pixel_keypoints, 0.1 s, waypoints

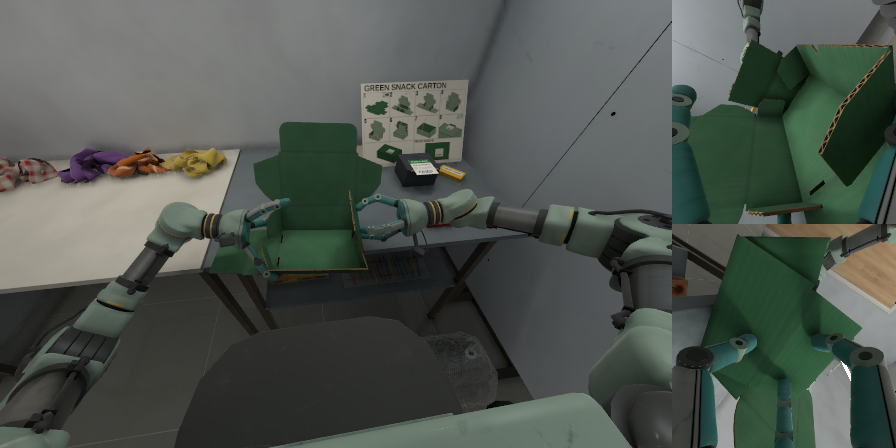R 70 0 562, -98 16 8, -17 -67 -72, 70, tips 0 -43 146, 37 22 146, -37 21 147. L -124 23 559, 97 11 22, -5 97 -25, 142, tips 0 108 128, 87 -51 136, -97 -56 127. Base. Head -8 46. Camera 1303, 0 -69 -72

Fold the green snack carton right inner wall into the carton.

R575487501528516504525478494t500500500i500499500m500500500 L399505500446561500453467499t500493505i494503503m511506509 B500500500
